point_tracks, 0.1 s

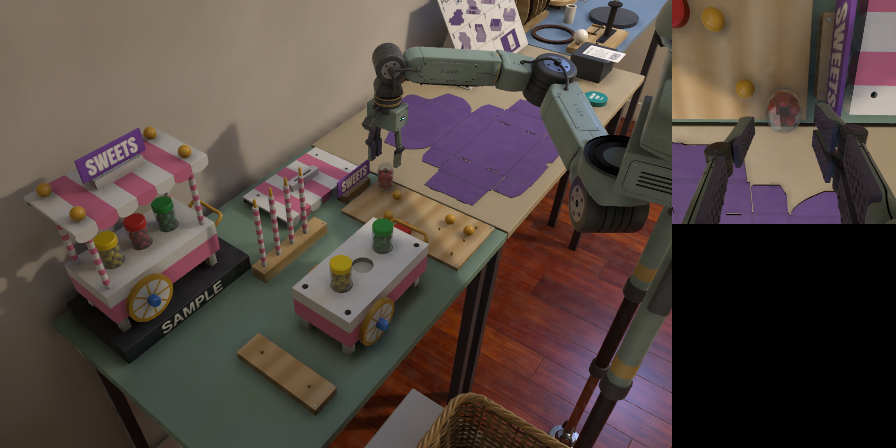R 124 -168 1444, 3 75 66, -77 -40 49, 54. Base. Camera 936, -3 -75 -66
0: (386.5, 112.4, 1.365)
1: (397.6, 160.2, 1.426)
2: (373.0, 149.9, 1.462)
base: (0.000, 0.000, 0.000)

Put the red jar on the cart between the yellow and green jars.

0: (386.2, 114.0, 1.367)
1: (397.2, 161.7, 1.428)
2: (372.7, 151.3, 1.464)
